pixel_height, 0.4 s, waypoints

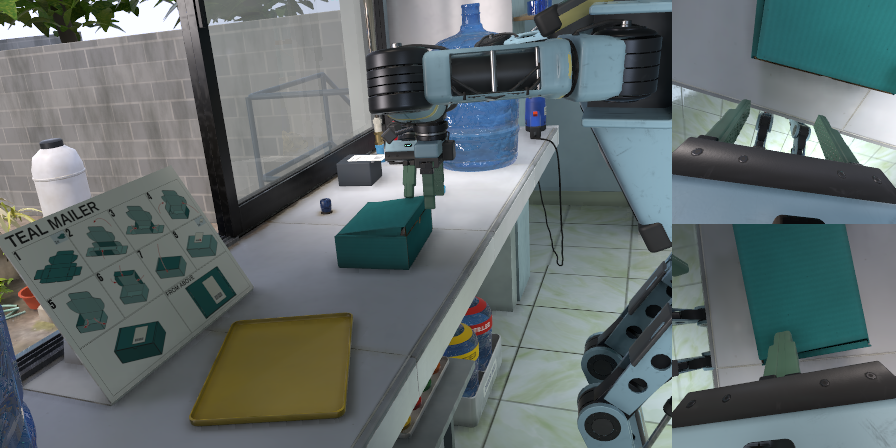R 123 419 1447, -16 88 -44, -94 0 34, 0. L 160 383 1276, -1 100 -1, 33 1 94, 85. Base. Camera 524, -4 31 95, 99 11 0

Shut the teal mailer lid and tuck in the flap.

R409198088500500500500 L434195140500500500500 B500500500
